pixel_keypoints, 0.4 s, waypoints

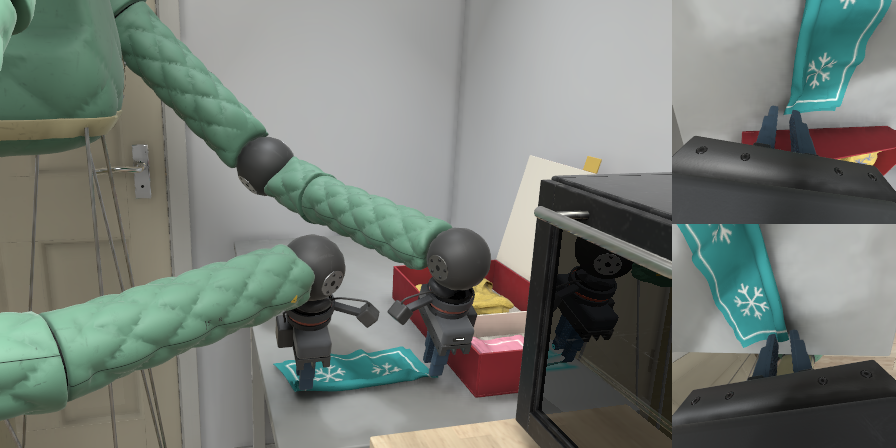R -48 230 915, -8 83 56, 20 56 -81, 18. L 156 221 960, -8 83 56, -20 -56 80, 18. Base. Camera 506, 1 -97 -26

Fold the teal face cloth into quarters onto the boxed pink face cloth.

R472619498466698493470725492 L609604498593681494601705492 B500500500
